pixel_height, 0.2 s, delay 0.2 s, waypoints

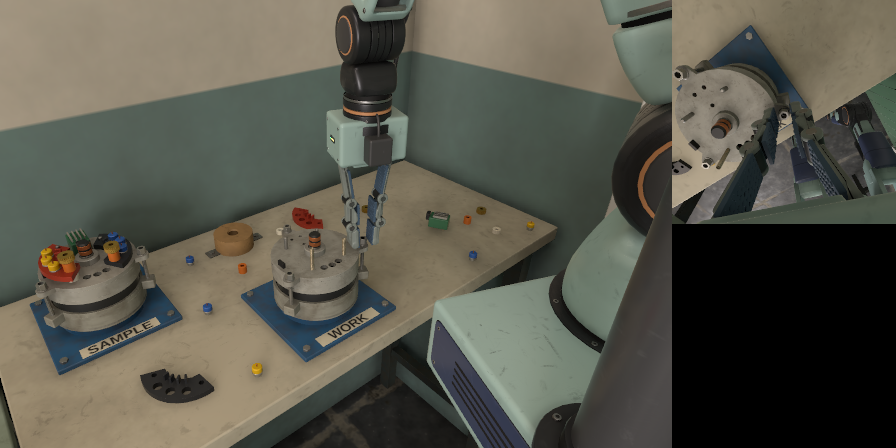R 41 388 621, 0 100 0, 95 0 33, 18. Base. Camera 513, 0 52 86, 100 0 0

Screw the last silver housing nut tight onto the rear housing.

R362230126500443500500 B500500500
